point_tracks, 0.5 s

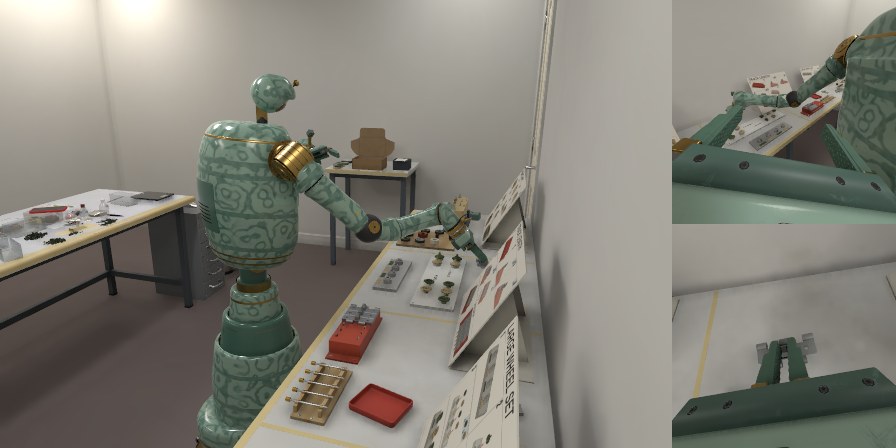R 507 115 1708, 69 72 8, -20 29 -94, 11. L -49 -254 1955, 43 32 -85, -88 36 -31, 110. Base. Camera 1469, -1 -96 -28
0: (458.5, 231.3, 1.699)
1: (481.3, 254.8, 1.723)
2: (482.0, 258.0, 1.694)
10: (310.9, 152.7, 2.056)
11: (307.9, 164.1, 1.935)
12: (337.1, 153.5, 1.975)
base: (0.000, 0.000, 0.000)

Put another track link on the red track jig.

0: (430.2, 212.2, 1.694)
1: (451.6, 234.3, 1.736)
2: (453.4, 236.1, 1.716)
10: (310.8, 152.7, 2.056)
11: (307.8, 164.1, 1.935)
12: (337.0, 153.5, 1.975)
